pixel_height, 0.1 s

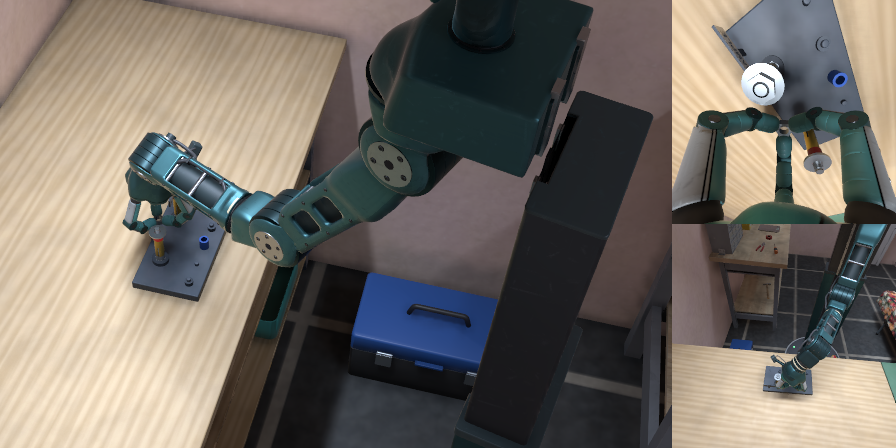R -237 1370 1185, 0 100 1, 28 1 -96, 13, tips 0 -15 136, 13 7 136, -13 8 135. Base. Camera 1432, 4 75 66, 100 -5 0

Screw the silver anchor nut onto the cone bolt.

R154217099499483499487t500502499i496498498m503498498 B500500500
